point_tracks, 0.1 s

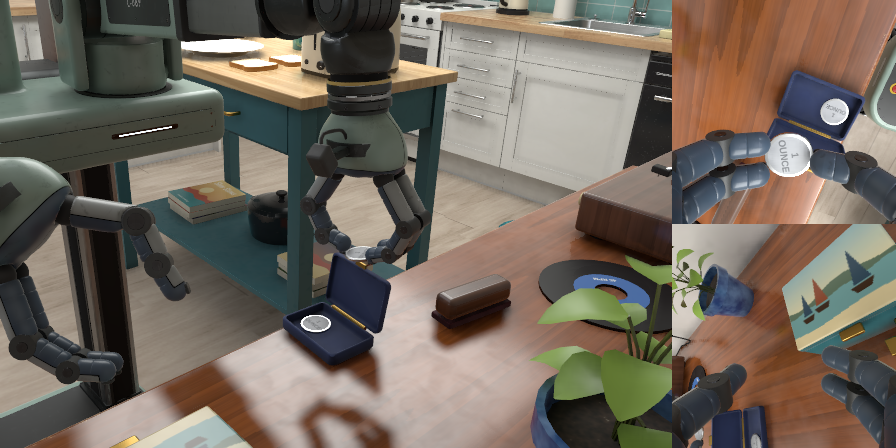R -144 70 448, 74 66 10, -66 75 -6, 55, tips 0 -37 145, 12 36 147, -12 36 147. L 29 32 632, 4 94 34, -83 -15 53, 25, tips 0 26 130, 12 -17 131, -12 -17 131. Camera 1241, 4 -91 -41
0: (-1.4, 209.9, 0.436)
1: (168.5, 281.1, 0.450)
2: (97.1, 361.3, 0.446)
3: (0.000, -0.037, 0.145)
4: (0.012, 0.036, 0.147)
5: (-0.012, 0.036, 0.147)
10: (359.9, 137.6, 0.591)
11: (344.6, 250.9, 0.644)
12: (383.3, 259.1, 0.620)
13: (0.000, 0.026, 0.130)
14: (0.012, -0.017, 0.131)
15: (-0.012, -0.017, 0.131)

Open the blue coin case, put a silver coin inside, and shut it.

0: (-1.2, 210.2, 0.435)
1: (169.0, 281.1, 0.450)
2: (97.0, 361.9, 0.446)
3: (0.000, -0.036, 0.146)
10: (337.8, 161.2, 0.593)
11: (332.4, 273.7, 0.642)
12: (354.0, 281.7, 0.621)
13: (0.000, 0.018, 0.127)
14: (0.012, -0.012, 0.128)
15: (-0.012, -0.012, 0.128)
